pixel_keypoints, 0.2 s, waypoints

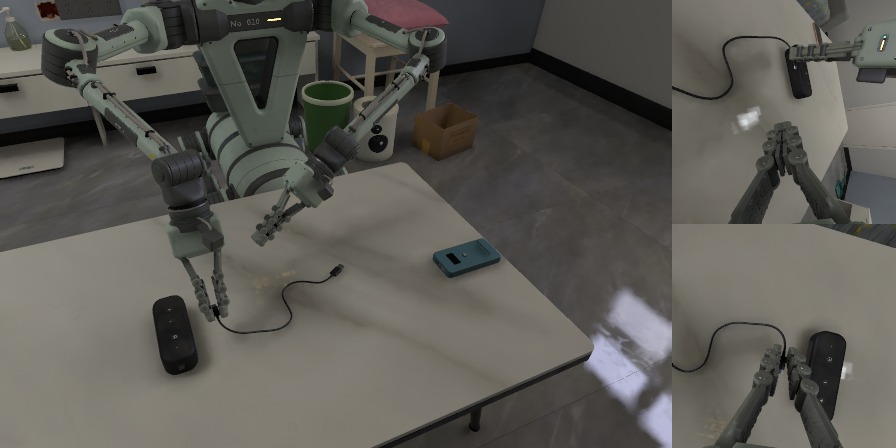R -206 143 803, 15 93 33, -90 26 -34, 10. L -147 24 933, -65 75 -7, -51 -50 -70, 0. Camera 688, 2 -78 -62

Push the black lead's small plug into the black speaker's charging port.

R356558448380656446367661450 L441466485397532485403539485
